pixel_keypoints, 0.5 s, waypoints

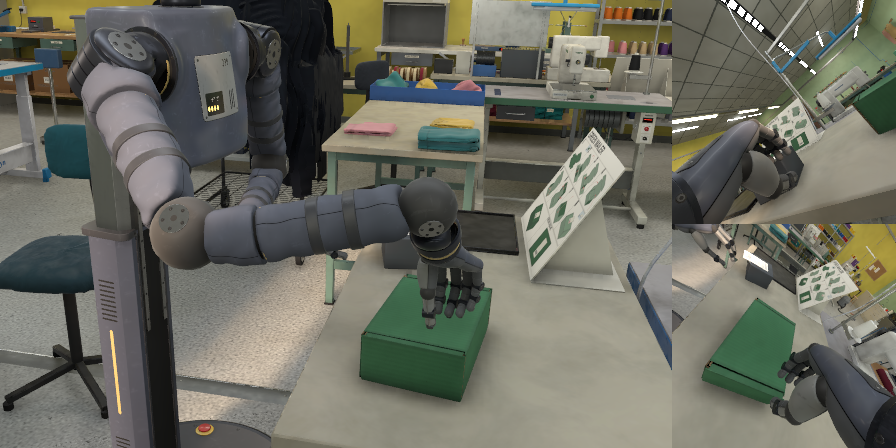R 147 130 965, -2 94 34, 50 -29 82, 30, tips 15 25 124, 21 69 126, 4 69 125, -13 70 122, -27 72 109. L 25 49 1398, 79 56 24, -61 76 24, 24, tips 15 -27 124, 21 -66 125, 4 -66 125, -12 -67 121, -28 -69 109. Base. Camera 591, 2 -94 -34

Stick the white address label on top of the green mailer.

R605516501592642499606620503t500500500i500500500m500500500r500500500l500500500 L465470582509515572517486569t500500500i500501500m500500500l500500500
